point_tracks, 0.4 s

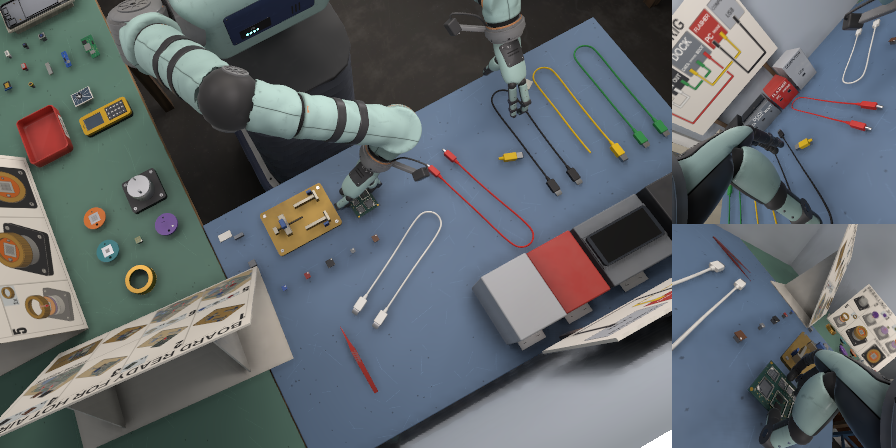R 47 -52 1049, 10 27 96, -84 54 -6, 26, tips 13 13 91, 13 67 91, 5 37 55. L 309 -248 981, 9 28 96, -46 -84 29, 81, tips 13 10 103, 18 -89 104, 3 -90 105. Base. Camera 1000, -10 -28 -95
0: (354.6, 175.5, 0.934)
1: (368.3, 191.0, 1.050)
2: (348.9, 203.4, 1.047)
3: (0.013, 0.013, 0.091)
4: (0.013, 0.067, 0.091)
5: (0.005, 0.037, 0.055)
10: (515.2, 52.6, 0.866)
11: (485.5, 70.1, 0.996)
12: (515.4, 111.3, 0.967)
13: (0.013, 0.010, 0.103)
14: (0.018, -0.089, 0.104)
15: (0.003, -0.090, 0.105)
base: (0.000, 0.000, 0.000)

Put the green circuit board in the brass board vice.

0: (348.1, 172.9, 0.917)
1: (359.6, 191.1, 1.032)
2: (346.0, 199.6, 1.030)
3: (0.013, 0.019, 0.090)
4: (0.014, 0.060, 0.090)
5: (0.005, 0.037, 0.054)
10: (515.1, 52.3, 0.866)
11: (485.4, 69.8, 0.996)
12: (515.3, 111.0, 0.966)
